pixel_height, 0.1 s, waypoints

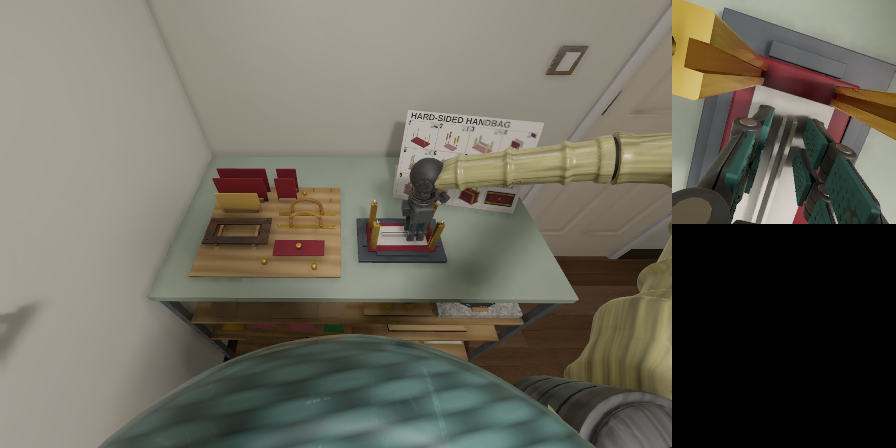R 244 680 523, 8 100 2, 0 2 -100, 30. Base. Head -10 51. Camera 732, 0 78 63, 100 0 0

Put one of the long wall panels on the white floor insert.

R413211137499500500500 B500500500 E502500
